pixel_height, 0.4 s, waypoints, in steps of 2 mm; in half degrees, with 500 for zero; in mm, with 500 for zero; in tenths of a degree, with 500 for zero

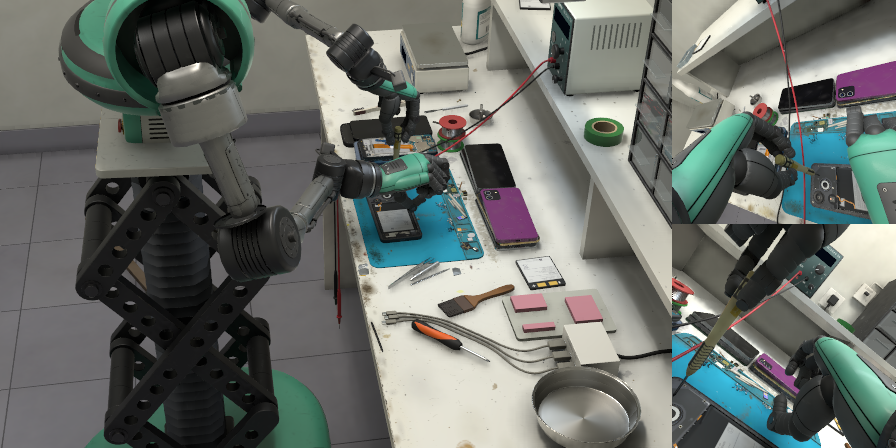R 163 1072 1591, 59 79 19, 75 -62 25, 16, tips 17 25 106, 17 68 107, 6 44 74, -10 41 66, -21 39 60. L 98 999 1674, -3 100 -2, -77 -4 -64, 12, tips 15 -33 125, 24 -59 125, 6 -61 125, -10 -41 59, -21 -40 53. Base. Camera 1888, -1 58 81, 100 1 0

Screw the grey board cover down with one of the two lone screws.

R434194408t500499501i500500500m500500500r500500500l500500500 L396134445500500500501t500500500i500498500m500500500r500500504l501502504 B500500500
